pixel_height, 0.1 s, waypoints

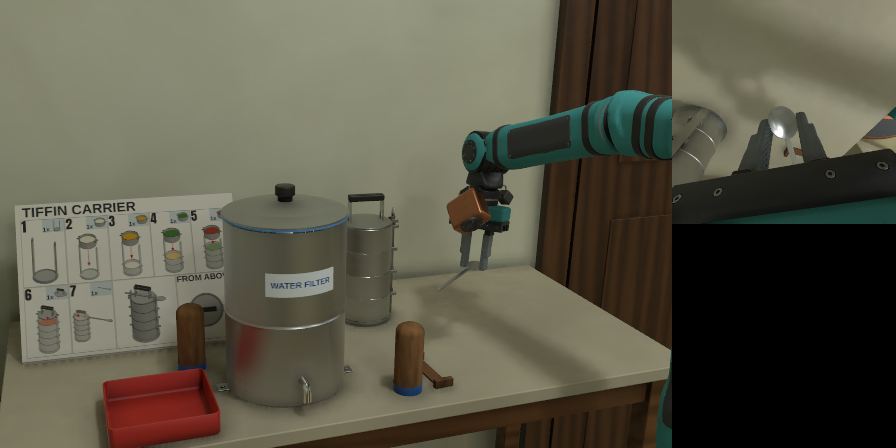R 288 533 1513, -8 99 -12, 85 0 -53, 29. Base. Camera 679, 0 29 96, 100 -2 0

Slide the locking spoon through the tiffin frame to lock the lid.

R498233184500560500490 B501499500
